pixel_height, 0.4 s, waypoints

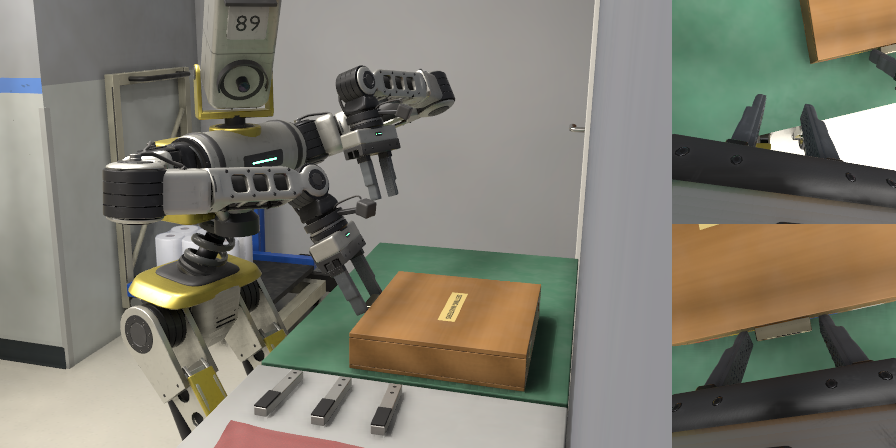R 49 428 1183, 48 86 -16, -31 0 -95, 75. L 88 302 1421, 25 94 -23, -68 0 -73, 40. Base. Camera 485, 0 25 97, 100 0 0

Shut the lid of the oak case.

R363291066500500501501 L383191183
